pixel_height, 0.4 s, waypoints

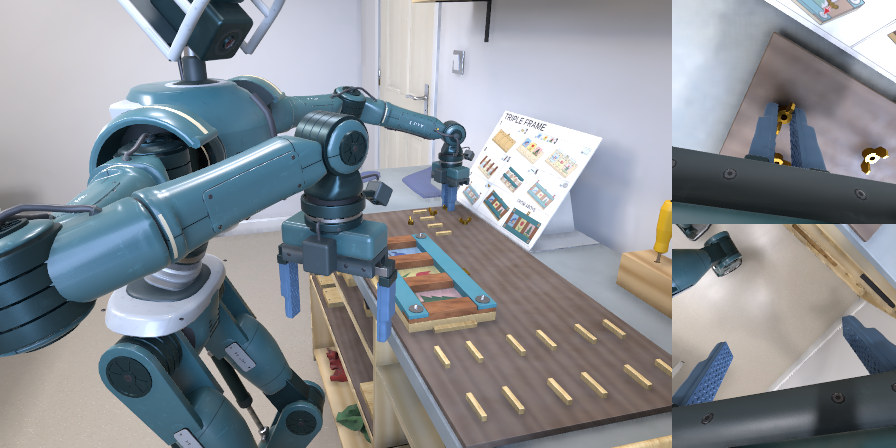R -8 321 518, 0 100 0, 89 0 -45, 110. L 310 488 1370, 1 100 1, 46 0 -89, 14. Base. Camera 515, -1 36 93, 100 2 0

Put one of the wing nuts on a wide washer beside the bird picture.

R335316194500500501500 L448202035500500500494 B500500500
